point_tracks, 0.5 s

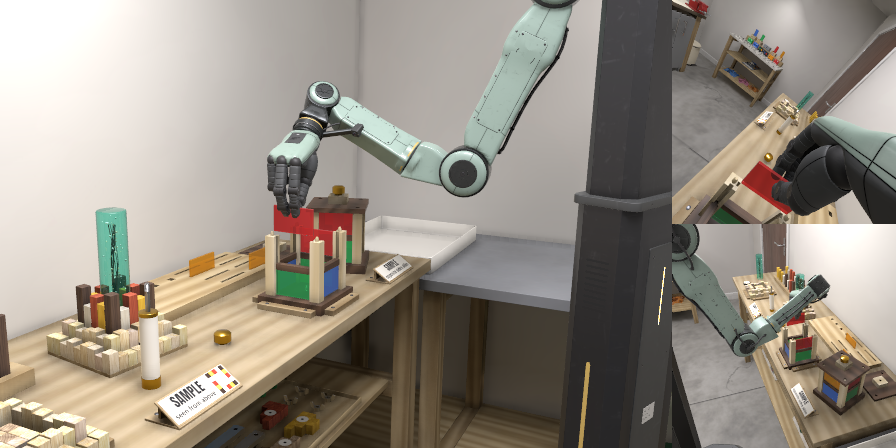R -86 -32 1442, -9 99 6, -42 2 -91, 1, tips 19 46 148, 30 66 150, 9 66 149, -13 51 67. Base. Camera 467, 1 -98 -21
0: (297.8, 147.7, 1.434)
1: (295.0, 207.3, 1.451)
2: (290.1, 207.3, 1.432)
3: (0.019, 0.046, 0.148)
4: (0.030, 0.066, 0.150)
5: (0.009, 0.066, 0.149)
6: (-0.013, 0.051, 0.067)
base: (0.000, 0.000, 0.000)

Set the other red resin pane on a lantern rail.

0: (298.3, 151.4, 1.440)
1: (295.6, 210.8, 1.454)
2: (290.8, 210.7, 1.436)
3: (0.021, 0.063, 0.142)
4: (0.029, 0.058, 0.147)
5: (0.008, 0.059, 0.146)
6: (-0.013, 0.050, 0.068)
